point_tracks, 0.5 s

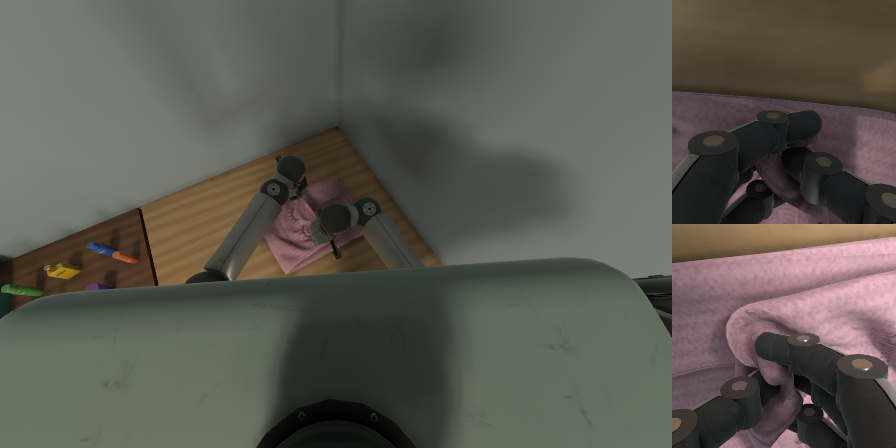R -54 36 767, -23 21 95, -87 40 -29, 0, tips 0 -10 142, 23 -7 142, 0 7 149, -23 -5 143. L -156 -120 833, -15 11 98, 88 -44 19, 0, tips 0 8 142, 23 11 141, 0 -10 149, -23 6 144. Base. Head -4 66. Camera 787, 0 -40 -91
0: (325.8, 226.9, 0.653)
1: (321.8, 232.3, 0.770)
2: (316.6, 234.7, 0.764)
3: (0.000, -0.010, 0.142)
4: (0.023, -0.007, 0.142)
5: (0.000, 0.007, 0.149)
6: (-0.023, -0.005, 0.143)
10: (291.8, 181.3, 0.715)
11: (295.4, 189.6, 0.835)
12: (290.5, 191.8, 0.831)
13: (0.000, 0.008, 0.142)
14: (0.023, 0.011, 0.141)
15: (0.000, -0.010, 0.149)
16: (-0.023, 0.006, 0.144)
base: (0.000, 0.000, 0.000)
head: (-0.070, 1.151)

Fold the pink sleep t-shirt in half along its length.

0: (315.2, 227.7, 0.651)
1: (312.2, 233.5, 0.768)
2: (307.1, 236.4, 0.761)
3: (0.000, 0.006, 0.133)
4: (0.023, -0.011, 0.140)
5: (0.000, -0.013, 0.140)
6: (-0.023, -0.009, 0.140)
10: (277.7, 184.7, 0.710)
11: (282.2, 192.8, 0.829)
12: (277.4, 195.4, 0.825)
13: (0.000, -0.007, 0.133)
14: (0.023, 0.011, 0.140)
15: (0.000, 0.011, 0.140)
16: (-0.023, 0.011, 0.140)
base: (-0.002, 0.005, -0.088)
head: (-0.073, 1.150)
